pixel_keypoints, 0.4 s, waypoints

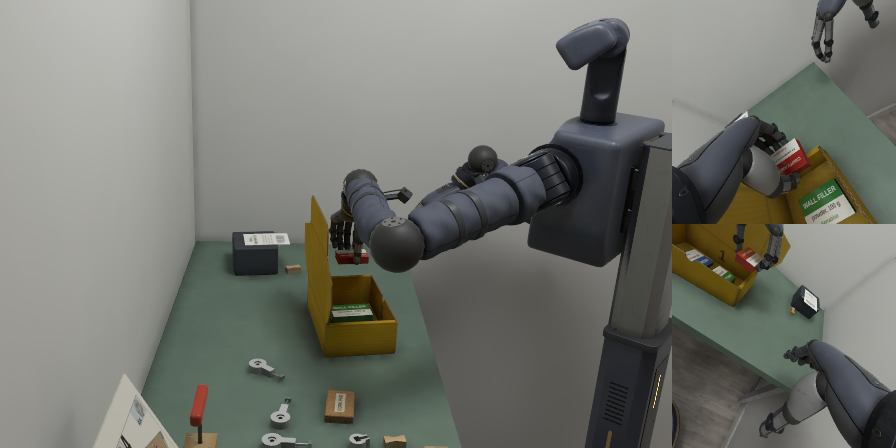R 252 25 1998, -4 94 35, -100 -3 -3, 96, tips 15 -12 123, 21 102 125, 4 106 126, -12 106 121, -28 102 103. L 42 67 1798, -4 94 35, 14 35 -93, 40, tips 15 -18 124, 21 -74 126, 4 -74 125, -12 -73 122, -27 -71 109. Base. Camera 1678, 4 -94 -35

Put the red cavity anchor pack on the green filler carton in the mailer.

R601447500620514500575512500t500500501i501503499m500500500r500500500l500500500 L521497471521578475516566468t500488498i500507499m500503500r500503500l500500500 B500500500
